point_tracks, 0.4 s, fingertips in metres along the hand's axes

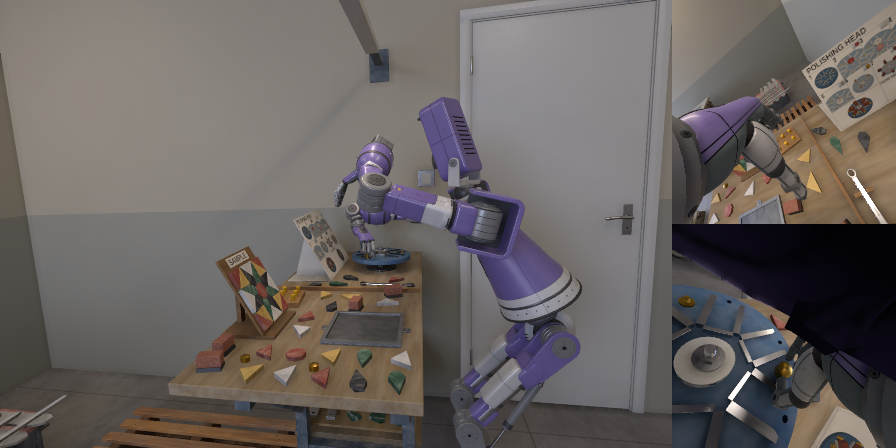R 142 147 1755, 4 99 14, 41 11 -91, 18, tips 17 24 106, 17 70 107, 6 44 74, -10 40 66. L 68 -79 1451, 5 99 15, 98 -1 -22, 96, tips 15 12 123, 21 -106 124, 4 -106 125, -13 -107 122. Base. Camera 480, -5 -99 -15
0: (365.9, 229.3, 1.737)
1: (364.7, 255.1, 1.772)
2: (368.8, 256.7, 1.737)
3 thumb: (0.017, 0.024, 0.106)
4 index: (0.017, 0.070, 0.107)
5 middle: (0.006, 0.044, 0.074)
6 ring: (-0.010, 0.040, 0.066)
10: (352.1, 168.8, 1.433)
11: (369.1, 201.3, 1.438)
12: (338.1, 202.1, 1.463)
13 thumb: (0.015, 0.012, 0.123)
14 index: (0.021, -0.106, 0.124)
15 middle: (0.004, -0.106, 0.125)
16 ring: (-0.013, -0.107, 0.122)
base: (0.000, 0.000, 0.000)

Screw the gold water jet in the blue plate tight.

0: (365.8, 229.4, 1.738)
1: (365.0, 255.2, 1.771)
2: (368.6, 256.7, 1.740)
3 thumb: (0.018, 0.028, 0.106)
4 index: (0.018, 0.067, 0.107)
10: (352.0, 168.9, 1.433)
11: (369.0, 201.3, 1.438)
12: (338.0, 202.1, 1.463)
